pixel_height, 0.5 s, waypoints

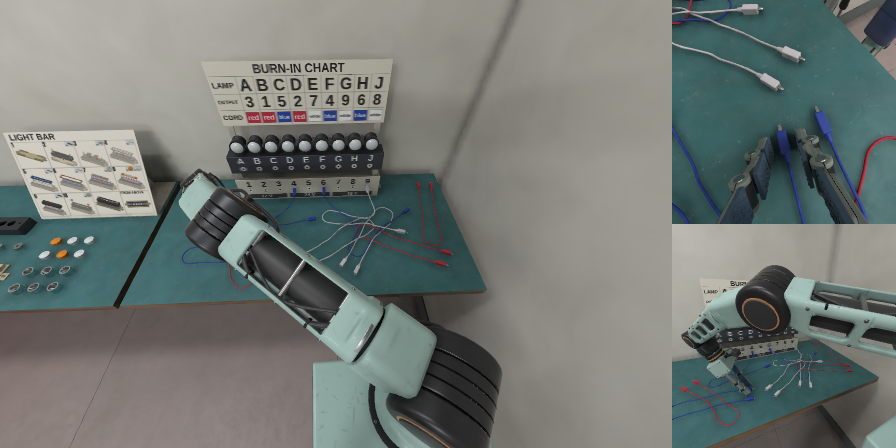R -218 684 473, 50 86 -10, -21 0 -98, 30. Camera 708, 0 77 64, 100 0 0

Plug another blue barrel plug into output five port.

R269246025500500500480
